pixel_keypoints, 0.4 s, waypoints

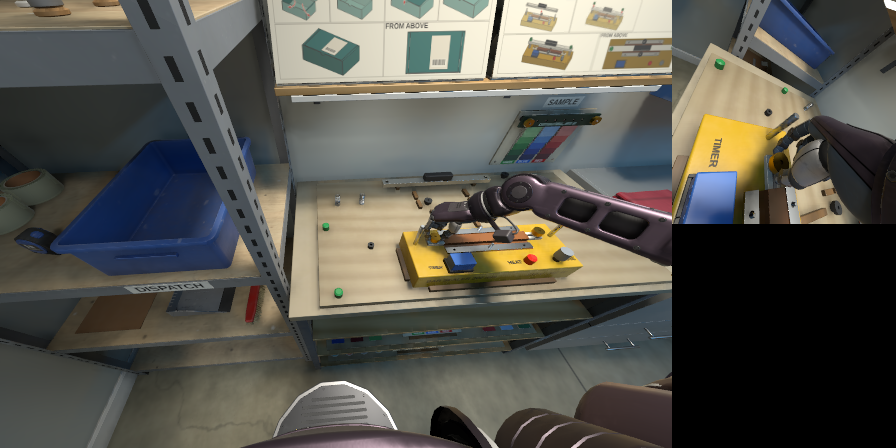R 248 32 554, 1 66 75, -86 -38 34, 5, tips 4 28 105, 22 54 106, 5 37 58, -8 34 52, -18 35 47. Base. Camera 543, 0 -66 -75

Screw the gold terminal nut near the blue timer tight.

R617465500603520503595516498t512511496i492491497m500500499r500500500l500500500 B500500500
